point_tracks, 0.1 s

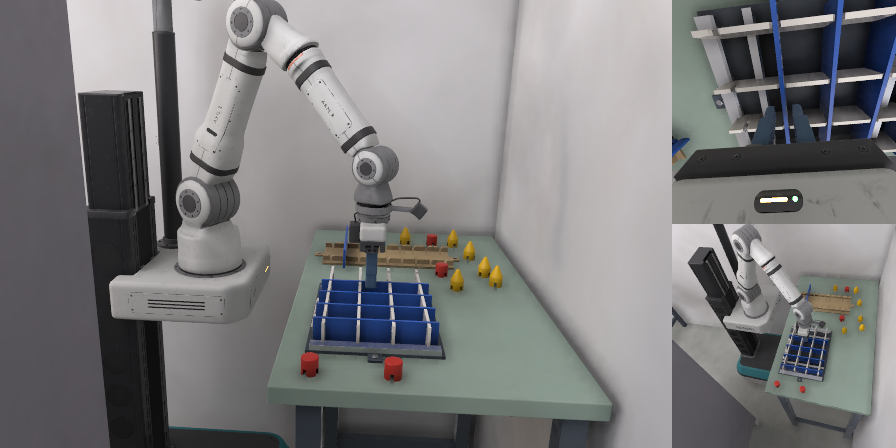R 68 107 1114, -2 96 27, -7 27 -96, 22. Camera 458, 2 -96 -27
0: (372.3, 218.8, 1.081)
1: (370.0, 273.9, 1.134)
2: (369.9, 281.7, 1.094)

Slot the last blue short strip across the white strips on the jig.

0: (371.1, 200.3, 1.090)
1: (370.0, 255.9, 1.143)
2: (367.4, 262.9, 1.103)
